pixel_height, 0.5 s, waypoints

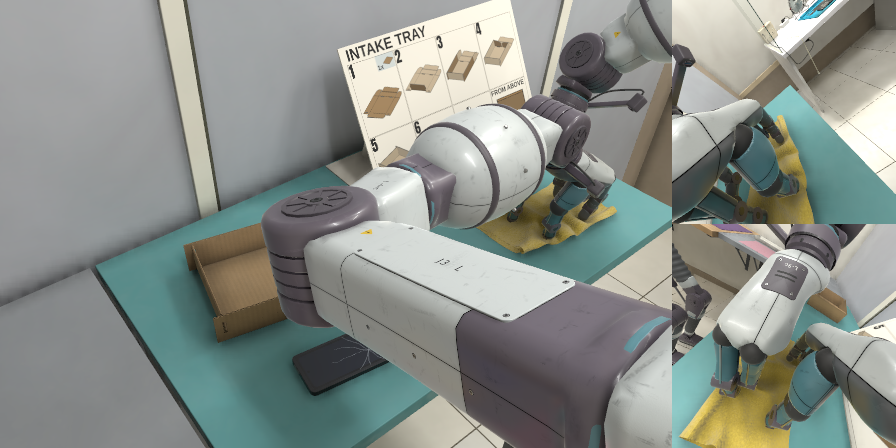R 360 690 873, 6 99 -8, -84 1 -54, 66, tips 21 0 154, 21 117 155, 9 54 92. L 401 689 817, -5 100 8, -84 0 -54, 43, tips 21 -14 154, 22 -101 155, 9 -54 90. Base. Camera 710, 0 65 76, 100 1 0

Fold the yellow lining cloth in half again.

R536201016501501500508t501495499i501505499m500500500 L567222015500500500523t500514499i499484499m500500502 B500500500
